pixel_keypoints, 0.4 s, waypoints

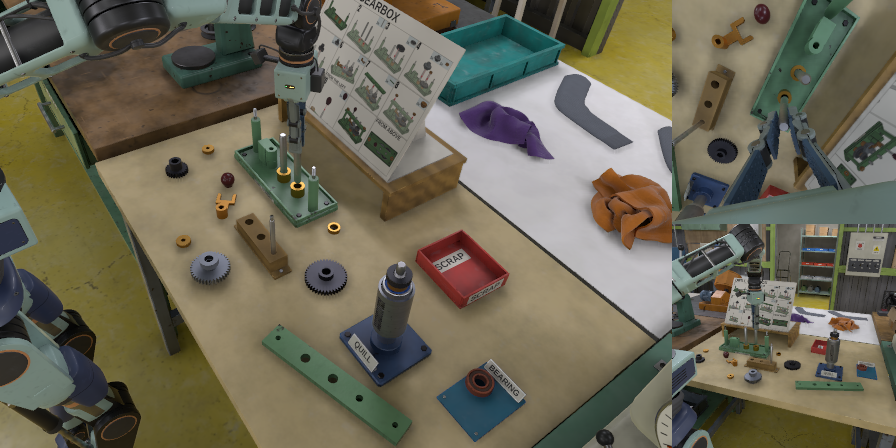R -80 -173 1105, -5 71 71, 20 -69 70, 15. Base. Camera 826, 5 -70 -71

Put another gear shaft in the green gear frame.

R460300502458382504462370499
